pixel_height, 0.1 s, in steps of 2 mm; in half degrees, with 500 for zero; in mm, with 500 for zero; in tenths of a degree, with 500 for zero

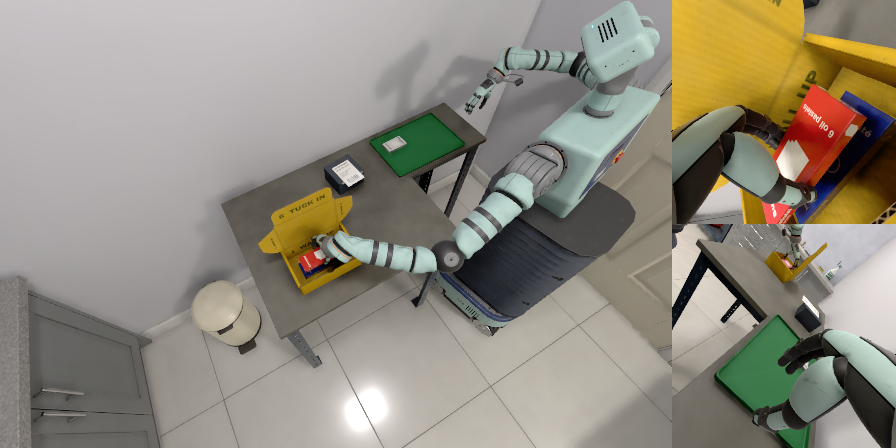R 498 911 1086, -12 99 -7, -85 -14 -50, 52, tips 12 7 104, 18 71 106, 4 71 105. L -119 984 494, -27 95 -15, 47 0 -88, 53, tips 13 -6 105, 17 -72 105, 3 -72 106. Base. Camera 1852, -6 85 53, 100 7 0

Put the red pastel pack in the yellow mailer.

R474108471500500500501t500500500i500500500m500500500 L321256420500499501485t500490500i500507500m500504499 B500500500
